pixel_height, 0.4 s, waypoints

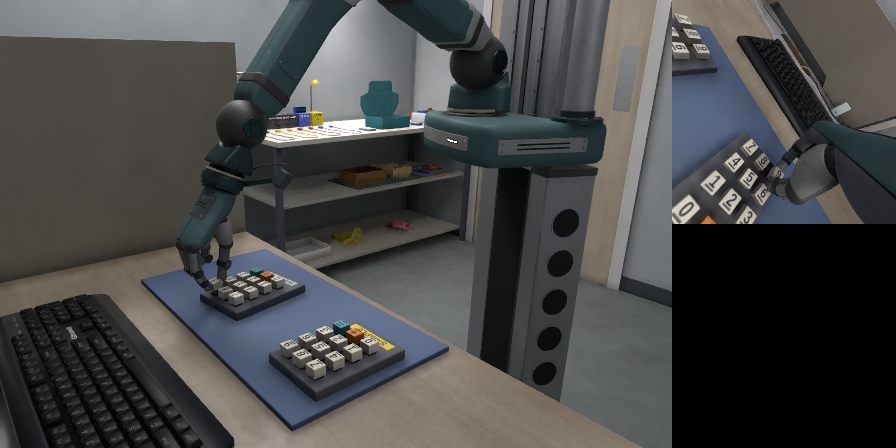R -189 313 715, 5 97 24, -63 22 -75, 5, tips 15 33 124, 16 61 126, 7 45 66. Camera 365, 0 30 95, 100 0 0

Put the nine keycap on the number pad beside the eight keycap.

R214281045500500500495t501506499i500494498m500499501
